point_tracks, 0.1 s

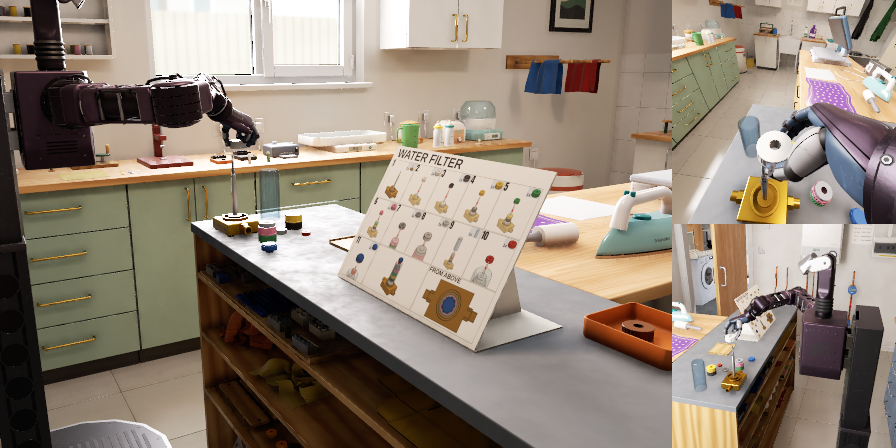R -252 -212 1618, -16 67 72, 95 -8 29, 40, tips 12 12 105, 20 66 105, 5 63 105, -8 35 47, -18 35 43. Base. Camera 419, -1 -97 -24
0: (240.0, 103.6, 1.531)
1: (226.3, 141.6, 1.610)
2: (249.2, 140.5, 1.627)
3: (0.012, 0.012, 0.105)
4: (0.020, 0.066, 0.105)
5: (0.005, 0.063, 0.105)
6: (-0.008, 0.035, 0.047)
7: (-0.018, 0.035, 0.043)
base: (0.000, 0.000, 0.000)

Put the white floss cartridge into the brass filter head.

0: (234.6, 108.2, 1.543)
1: (223.1, 145.6, 1.622)
2: (240.3, 144.7, 1.637)
3: (0.014, 0.031, 0.101)
4: (0.019, 0.054, 0.103)
5: (0.005, 0.055, 0.103)
6: (-0.008, 0.035, 0.048)
7: (-0.018, 0.034, 0.043)
